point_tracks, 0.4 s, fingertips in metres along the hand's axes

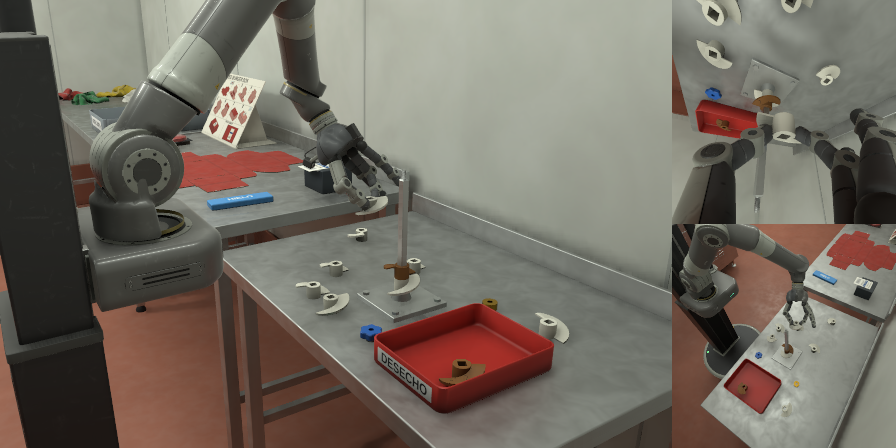R 71 -60 1370, 52 86 0, 54 -33 77, 26, tips 0 -26 175, 30 95 176, 0 23 178, -30 94 176. Camera 610, -1 -94 -33
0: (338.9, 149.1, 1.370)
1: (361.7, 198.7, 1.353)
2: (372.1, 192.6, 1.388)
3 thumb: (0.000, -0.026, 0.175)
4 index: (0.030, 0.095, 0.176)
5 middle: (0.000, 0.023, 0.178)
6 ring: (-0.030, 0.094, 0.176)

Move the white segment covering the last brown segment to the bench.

0: (332.8, 187.4, 1.418)
1: (356.4, 234.7, 1.407)
2: (363.3, 230.1, 1.431)
3 thumb: (0.000, -0.010, 0.170)
5 middle: (0.000, -0.001, 0.169)
